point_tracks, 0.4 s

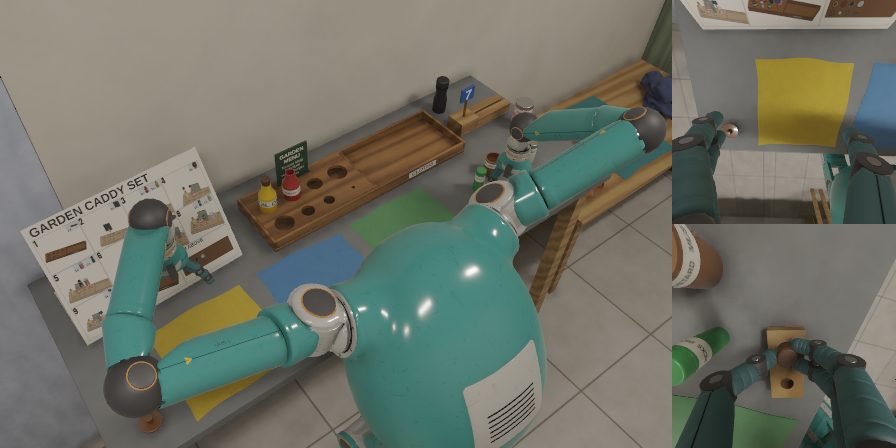R 456 -77 1702, 0 67 74, 81 44 -40, 12, tips 0 -14 144, 12 15 146, -12 15 146. L -325 146 1283, 0 66 75, 81 -44 39, 126, tips 0 75 145, 12 -74 147, -12 -74 147. Base. Camera 2074, 0 -67 -74
0: (513.8, 161.3, 1.612)
1: (499.0, 191.9, 1.708)
2: (510.0, 196.9, 1.695)
3: (0.000, -0.014, 0.144)
4: (0.012, 0.015, 0.146)
5: (-0.012, 0.015, 0.146)
10: (162.8, 258.2, 1.193)
11: (206.9, 277.9, 1.311)
12: (141.5, 312.7, 1.254)
13: (0.000, 0.075, 0.145)
14: (0.012, -0.074, 0.147)
15: (-0.012, -0.074, 0.147)
base: (0.000, 0.000, 0.000)

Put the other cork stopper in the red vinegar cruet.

0: (514.2, 159.7, 1.608)
1: (501.4, 191.4, 1.702)
2: (508.3, 194.6, 1.693)
3: (0.000, 0.009, 0.132)
4: (0.012, -0.006, 0.137)
5: (-0.012, -0.005, 0.137)
